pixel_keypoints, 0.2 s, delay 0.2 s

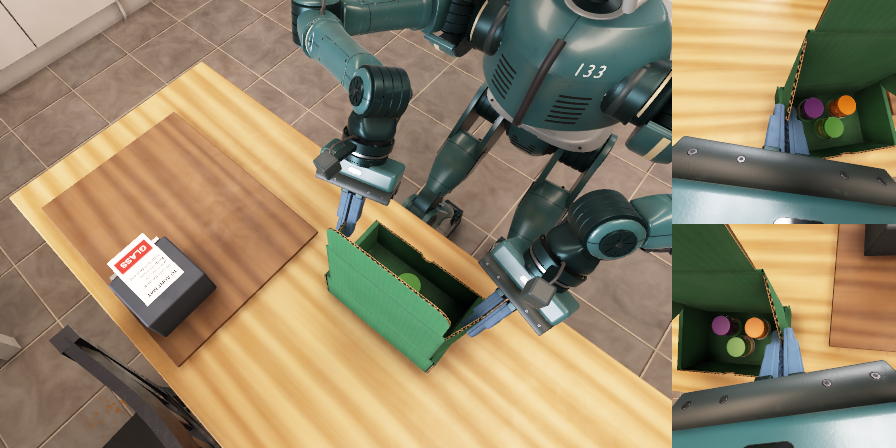R 15 3 649, -19 79 58, -89 -39 24, 2. L 189 137 584, -51 66 56, -52 -75 41, 2. Base. Camera 741, -4 -46 -89

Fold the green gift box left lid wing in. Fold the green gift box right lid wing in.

R549412491524513496515503497 L679538539621626517632638523 B500500500
